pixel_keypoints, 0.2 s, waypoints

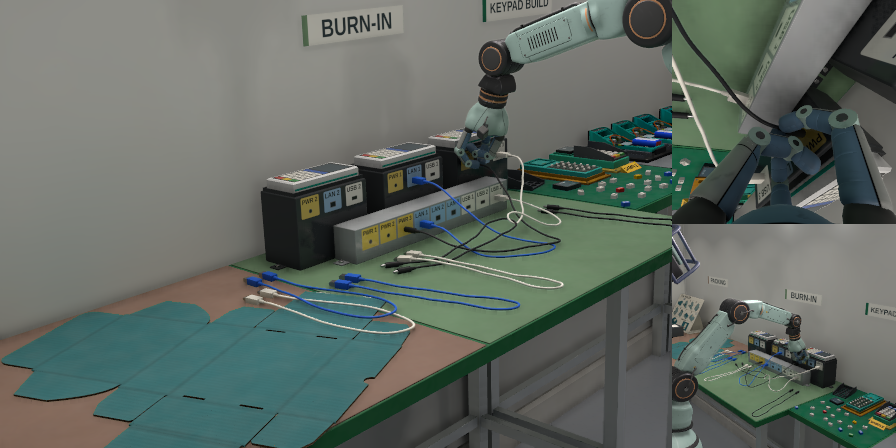R 305 -121 1964, -14 88 46, -69 -42 59, 15, tips 0 27 99, 9 -2 128, -9 -3 128. Base. Camera 1338, -6 -96 -27

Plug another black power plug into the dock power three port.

R652339498645418500637413495t500500499i496499497m506501496
